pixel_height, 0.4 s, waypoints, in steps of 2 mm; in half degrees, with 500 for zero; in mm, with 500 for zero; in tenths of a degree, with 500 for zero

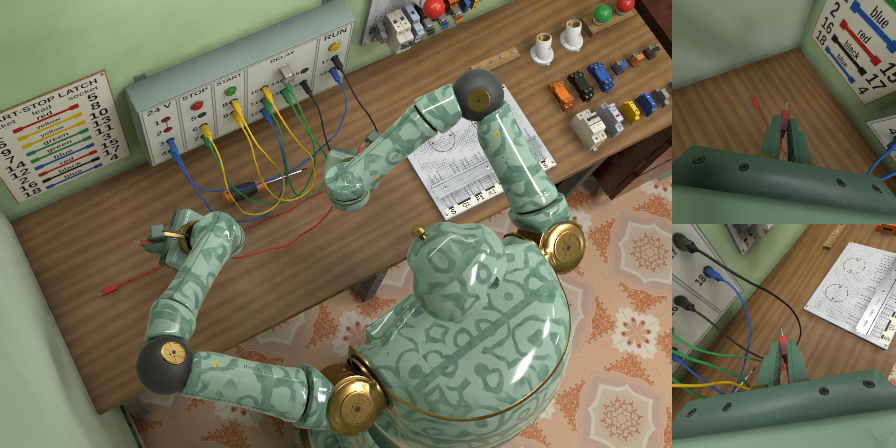R 204 1629 737, 20 74 65, 96 0 -29, 11. L -206 1640 532, -66 74 15, 21 -1 98, 11. Base. Camera 2606, 9 94 34, 100 -10 0

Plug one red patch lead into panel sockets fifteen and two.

R337113512501447501489 L170190509500558501489
